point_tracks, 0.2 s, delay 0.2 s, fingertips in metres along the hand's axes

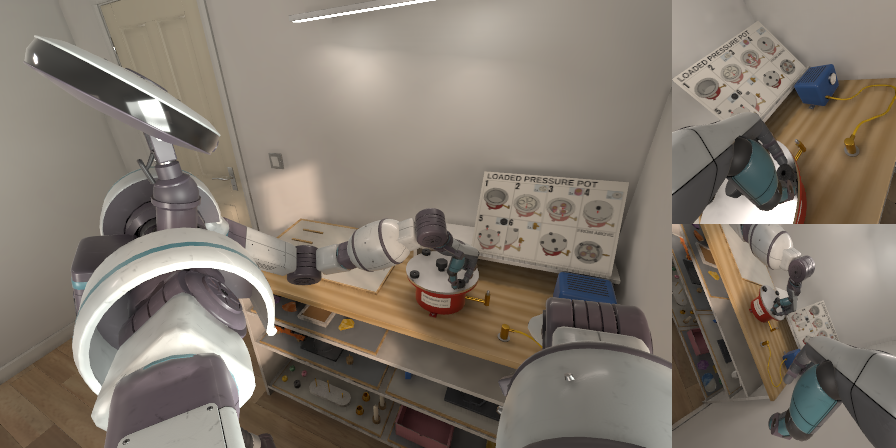R 384 247 533, 54 77 34, 11 -47 88, 34, tips 21 21 153, 21 96 155, 9 54 93. L 388 176 1029, 10 88 46, -85 32 -42, 14, tips 21 -34 153, 23 -81 155, 9 -55 79. Base. Camera 1640, -10 -88 -46
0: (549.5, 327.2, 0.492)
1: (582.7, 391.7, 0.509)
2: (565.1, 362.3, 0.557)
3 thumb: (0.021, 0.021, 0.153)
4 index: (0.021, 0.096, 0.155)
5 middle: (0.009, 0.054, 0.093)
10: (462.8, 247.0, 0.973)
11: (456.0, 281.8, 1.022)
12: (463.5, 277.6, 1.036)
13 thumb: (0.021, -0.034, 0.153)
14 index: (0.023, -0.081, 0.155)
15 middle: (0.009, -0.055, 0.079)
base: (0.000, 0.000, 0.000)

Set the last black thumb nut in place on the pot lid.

0: (549.7, 327.1, 0.493)
1: (582.9, 391.6, 0.510)
2: (565.3, 362.2, 0.557)
5 middle: (0.009, 0.055, 0.092)
10: (462.9, 247.1, 0.974)
11: (455.6, 282.2, 1.021)
12: (464.1, 277.4, 1.037)
13 thumb: (0.021, -0.030, 0.153)
14 index: (0.022, -0.085, 0.155)
